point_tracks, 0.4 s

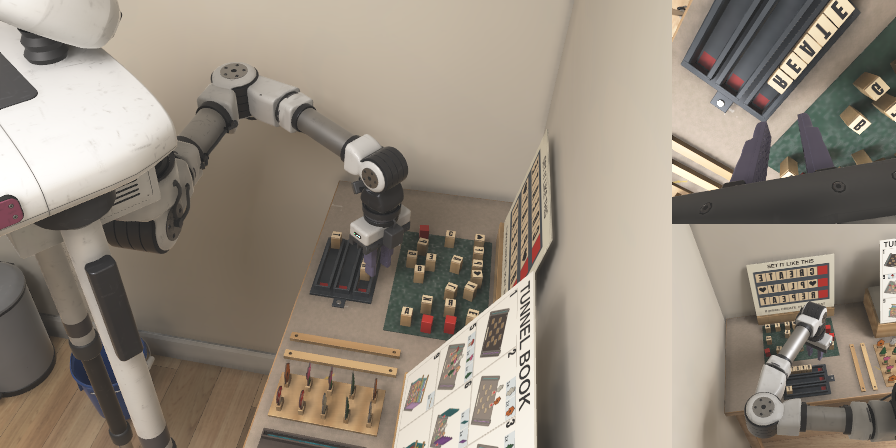R 81 78 1291, 0 76 65, 76 -42 49, 29. Base. Camera 966, 0 -76 -65
0: (380.0, 215.5, 1.213)
1: (367.7, 269.4, 1.279)
2: (386.4, 258.0, 1.303)
base: (0.000, 0.000, 0.000)

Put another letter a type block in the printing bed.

0: (408.8, 245.4, 1.159)
1: (401.4, 303.0, 1.219)
2: (407.5, 284.5, 1.254)
